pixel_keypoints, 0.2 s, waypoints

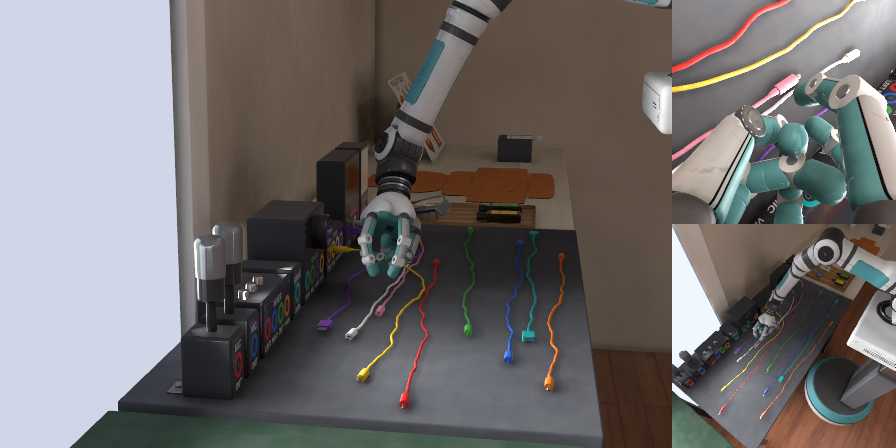R 82 85 1774, -12 87 -48, -98 -19 -9, 20, tips 0 11 127, 25 -8 147, 16 21 147, 13 -10 107, 21 8 83. Base. Camera 519, 0 -98 -21

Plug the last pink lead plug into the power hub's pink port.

R555489496565589502534581502t500517474i500500500m499500500r499492487l499498510 B500500500
